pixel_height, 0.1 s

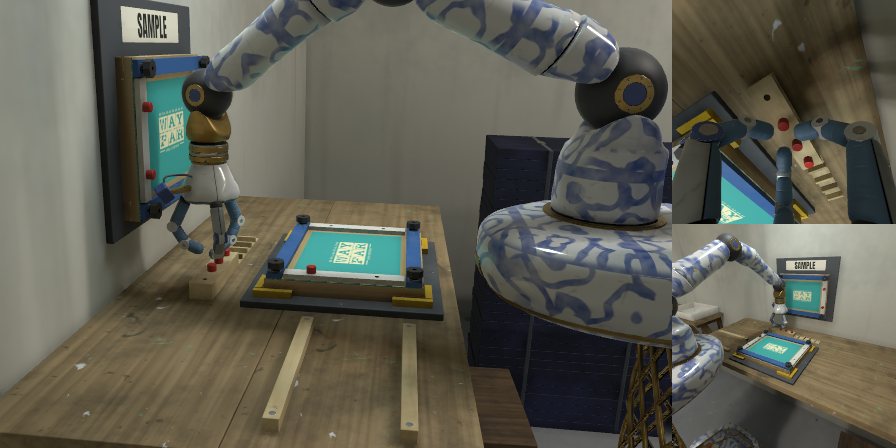R -189 331 995, 0 100 0, -41 0 91, 26, tips 0 -21 132, 18 10 132, -18 11 132. Base. Camera 384, 1 27 96, 100 -3 0

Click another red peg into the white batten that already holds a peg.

R210255050500500500501t500501501i500500500m500500500 B500500500
